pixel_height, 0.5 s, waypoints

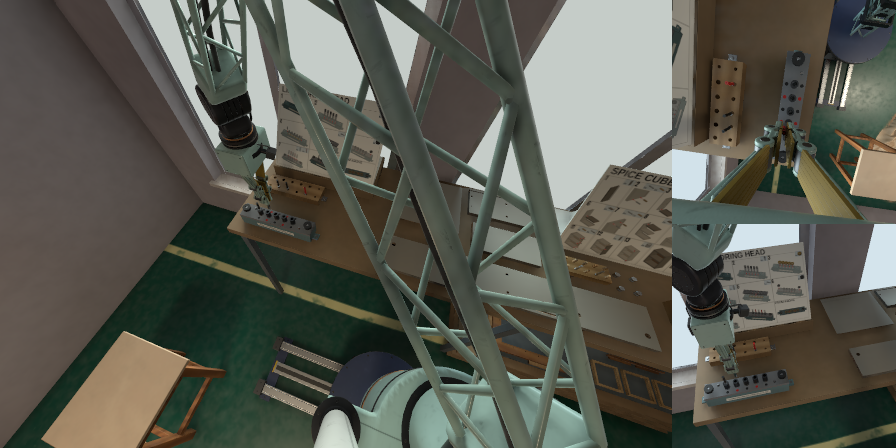R -240 629 518, 1 100 2, -32 2 -95, 6. Base. Camera 781, 0 84 55, 100 0 0

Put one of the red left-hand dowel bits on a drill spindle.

R262199147498500501494 B500500500
